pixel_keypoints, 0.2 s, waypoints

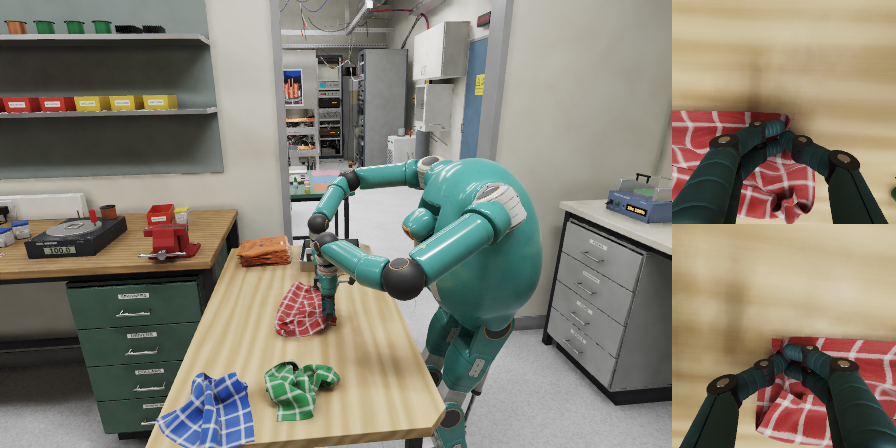R -57 224 1385, 2 96 29, 25 28 -93, 0, tips 0 -5 141, 12 7 144, -12 6 144. L -21 279 1153, 2 94 33, 8 33 -94, 0, tips 0 3 141, 12 -7 144, -12 -6 144. Base. Camera 668, -2 -95 -32

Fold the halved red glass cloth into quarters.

R482545501483590501484593501t500521487i500482491m500483491 L491583500492639500492633500t500481489i500519491m500517491
